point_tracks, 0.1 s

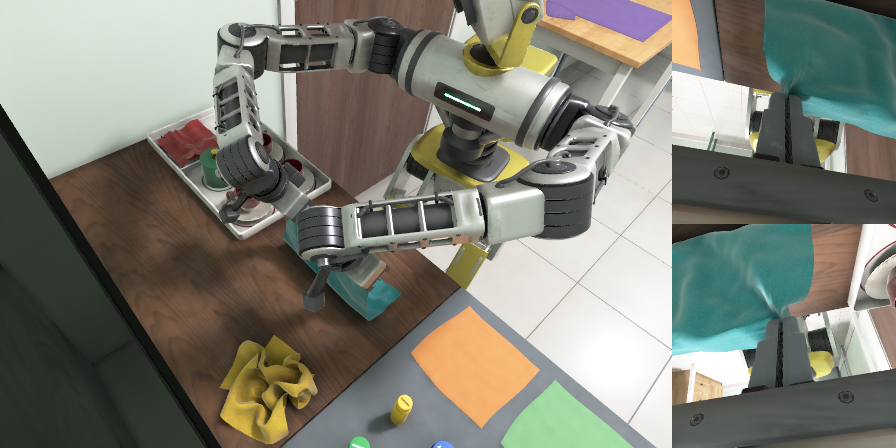R -62 -27 825, 35 30 89, -67 -58 46, 2. L 54 73 747, 34 29 89, -68 -58 45, 2. Base. Camera 750, 5 -65 -76
0: (271.1, 184.1, 0.718)
1: (305.7, 211.6, 0.820)
2: (298.1, 204.9, 0.830)
10: (343.6, 249.3, 0.640)
11: (362.3, 262.0, 0.752)
12: (371.6, 270.2, 0.742)
base: (0.000, 0.000, 0.000)

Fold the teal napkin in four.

0: (261.2, 194.5, 0.716)
1: (297.5, 220.9, 0.818)
2: (289.2, 213.2, 0.829)
10: (332.8, 260.5, 0.638)
11: (352.6, 271.3, 0.751)
12: (362.7, 280.5, 0.740)
